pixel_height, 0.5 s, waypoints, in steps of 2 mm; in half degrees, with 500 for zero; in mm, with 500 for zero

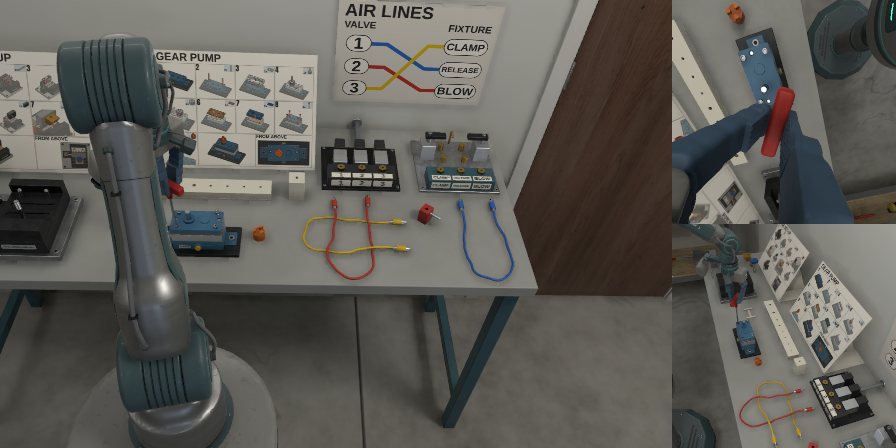R -306 870 885, 0 100 -1, -53 -1 -85, 17. Camera 1928, 4 73 68, 100 -6 0

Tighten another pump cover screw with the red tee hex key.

R169187529500365501483
